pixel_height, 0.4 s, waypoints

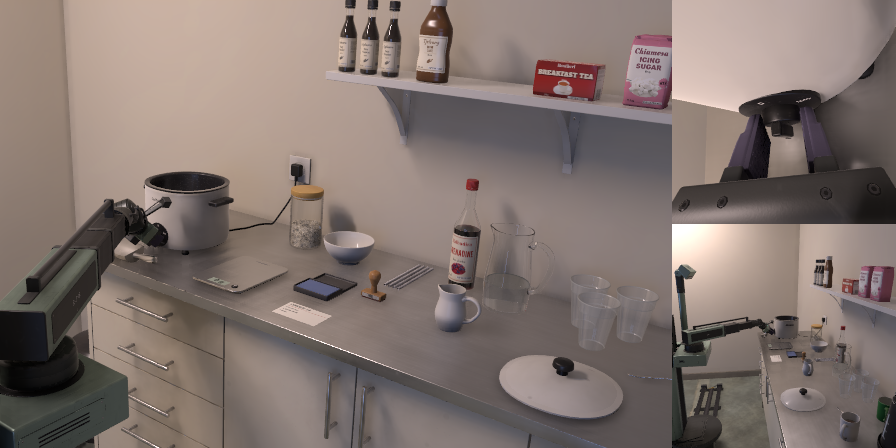R -493 685 1965, 22 60 77, 78 37 -51, 32. Base. Camera 737, 2 30 95, 100 -5 0

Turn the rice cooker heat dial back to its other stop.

R151236050480500460495
